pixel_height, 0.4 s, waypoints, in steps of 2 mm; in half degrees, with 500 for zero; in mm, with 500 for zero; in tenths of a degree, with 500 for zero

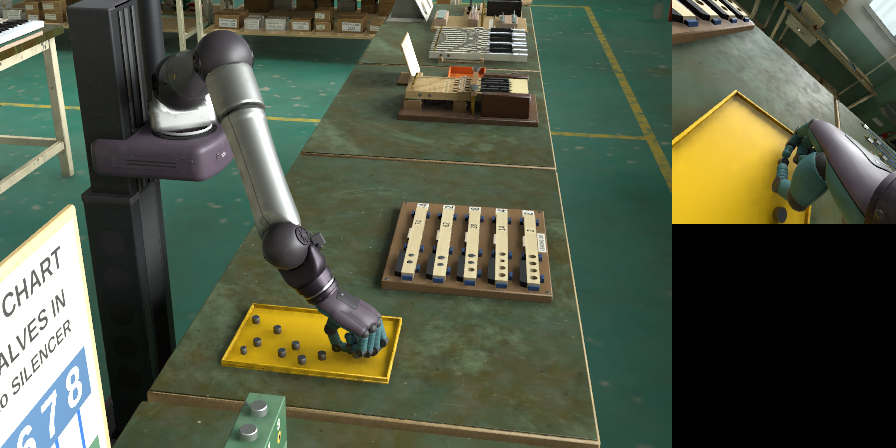R 33 796 1174, 0 100 0, 98 0 -19, 3, tips 18 33 106, 18 58 108, 7 44 71, -10 40 63, -21 39 57. Base. Camera 1621, 0 42 91, 100 0 0

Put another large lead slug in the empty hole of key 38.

R361338428500500500497t499502499i500496498m500500495r500501496l500502496
